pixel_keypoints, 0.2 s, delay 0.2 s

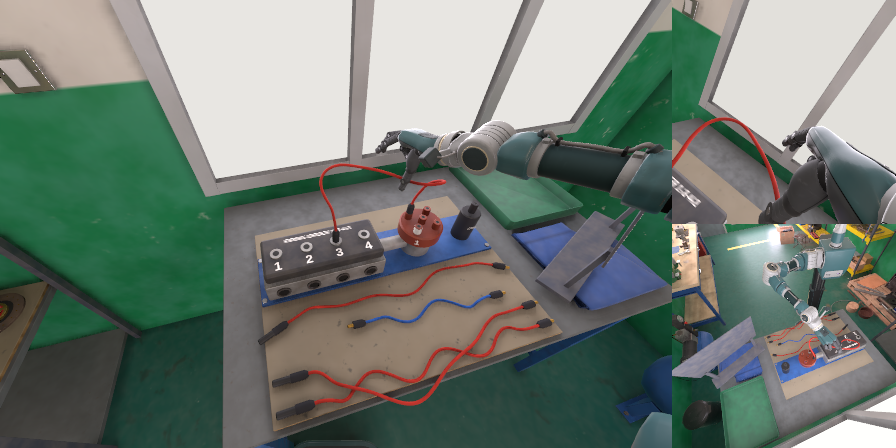R 135 -137 630, -33 40 85, -41 -88 26, 94, tips 15 -8 124, 24 101 126, 6 101 126, -10 41 66, -21 39 60. Base. Camera 681, 0 -67 -74

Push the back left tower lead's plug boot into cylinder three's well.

R559355588545430577529380576t500500500i500501500r500500500l500500500 B500500500
